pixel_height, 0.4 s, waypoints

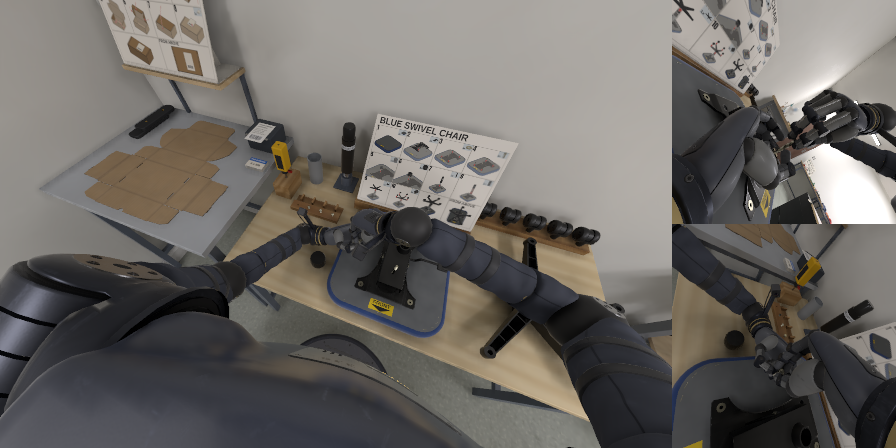R 69 543 302, 0 100 0, -54 0 84, 4, tips 15 38 124, 23 56 125, 6 58 125, -10 40 63, -21 39 57. L 75 569 298, 51 -34 -79, -83 5 -56, 7, tips 18 -31 106, 18 -63 108, 6 -43 74, -10 -41 64, -22 -40 59. Base. Head 21 57. Camera 728, 0 84 55, 100 0 0

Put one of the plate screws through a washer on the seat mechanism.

R360238192501500500496t500503500i500500500m500498499r500500500l500500501 L361245158500500500501t500499500i500500500m500500500r500501501l500500501 B500500500 E499500
